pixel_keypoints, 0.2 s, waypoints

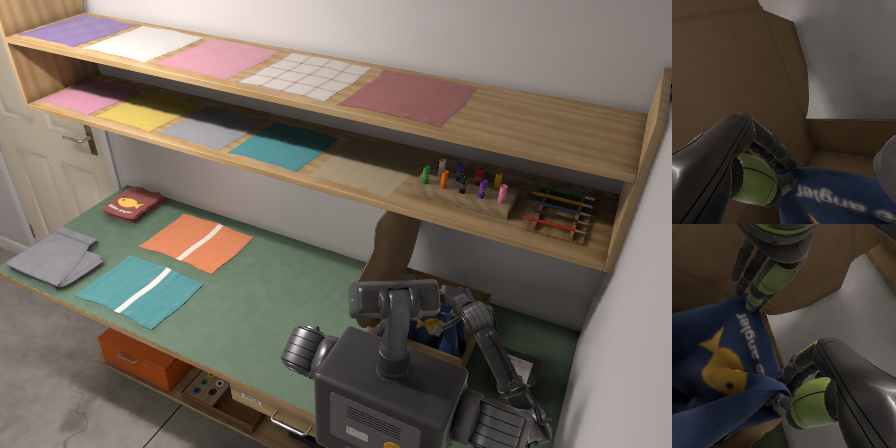R 351 260 1664, 22 51 83, -32 -77 55, 1, tips 17 42 123, 21 58 126, 4 58 125, -13 52 122, -28 54 109. L 232 219 1716, 22 49 84, 25 80 -54, 0, tips 15 -39 123, 21 -53 126, 4 -53 126, -13 -47 122, -28 -49 109. Base. Camera 1384, 0 -82 -58

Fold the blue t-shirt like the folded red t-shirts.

R618609516620638516618633513t500512495i499490497m500496498r500500500l500500500 L573584517578614514576606515t501485495i499509496m500506497r500499500l500500500 B500500500
